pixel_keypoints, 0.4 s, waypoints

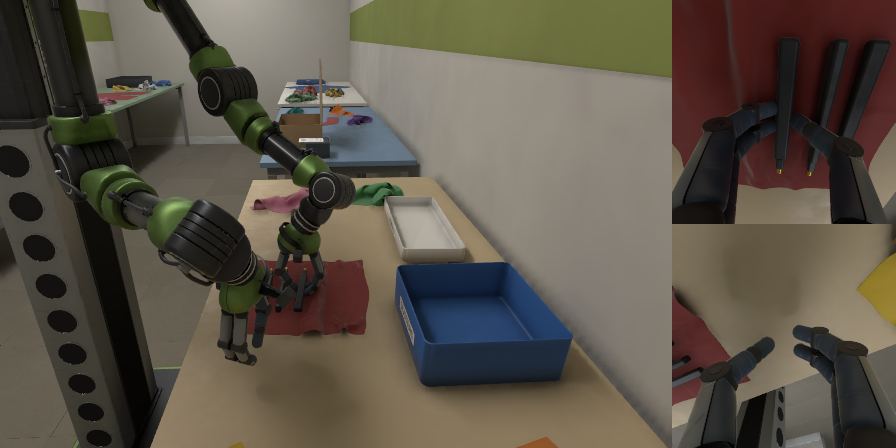R -135 195 676, 1 91 41, -34 38 -86, 20, tips 0 -19 146, 12 18 147, -12 18 147. L -77 138 942, 0 91 40, -100 -2 4, 13, tips 0 15 145, 12 -16 146, -12 -15 147. Base. Camera 524, 0 -91 -40

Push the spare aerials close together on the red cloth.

R407585500422669503407695497t500500499i500500500m500501499 L461507492459581492468581493t500488495i500509496m500510496 B500500500
